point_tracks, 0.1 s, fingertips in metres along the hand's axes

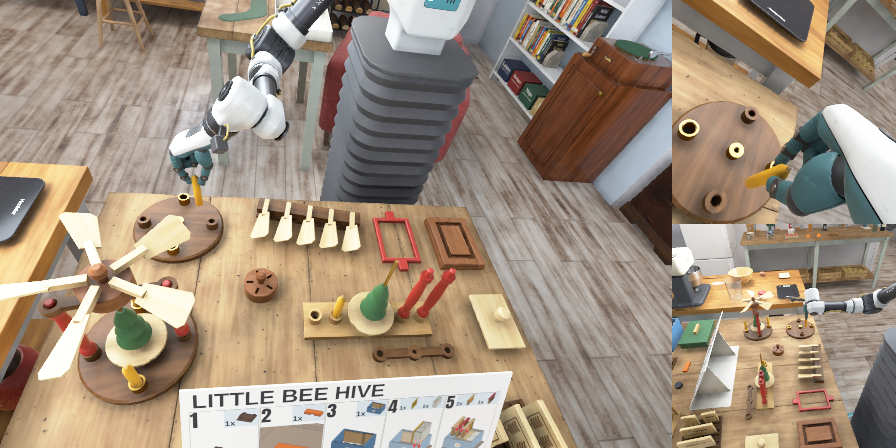R -309 -98 791, -16 66 74, -99 -12 -10, 4, tips 16 33 124, 16 59 125, 6 45 62, -10 43 56, -22 42 51. Base. Camera 714, 17 -65 -74
0: (185.7, 131.9, 0.703)
1: (199.3, 178.9, 0.792)
2: (188.1, 177.5, 0.790)
3 thumb: (0.016, 0.033, 0.124)
4 index: (0.016, 0.059, 0.125)
5 middle: (0.006, 0.045, 0.062)
6 ring: (-0.010, 0.043, 0.056)
7 little: (-0.022, 0.042, 0.051)
base: (0.000, 0.000, 0.000)

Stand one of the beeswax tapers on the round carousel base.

0: (174.1, 125.6, 0.723)
1: (187.2, 172.2, 0.812)
2: (178.5, 170.1, 0.811)
3 thumb: (0.017, 0.043, 0.122)
4 index: (0.017, 0.049, 0.122)
7 little: (-0.021, 0.041, 0.051)
